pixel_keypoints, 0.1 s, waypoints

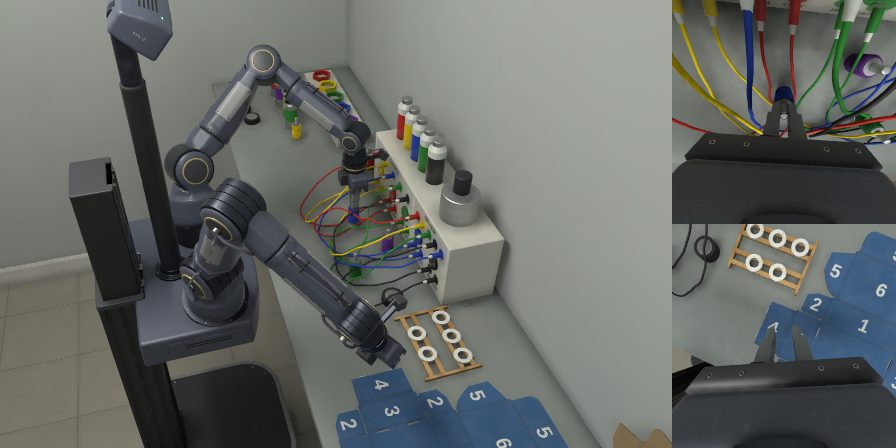R 115 284 1429, 33 46 82, 71 46 -54, 23. L 52 -64 1930, 0 76 65, 28 62 -73, 10. Base. Camera 1301, 0 -76 -65

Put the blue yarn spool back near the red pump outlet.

R536668500544686500559703500 L518426508517478509515472505 B500500500
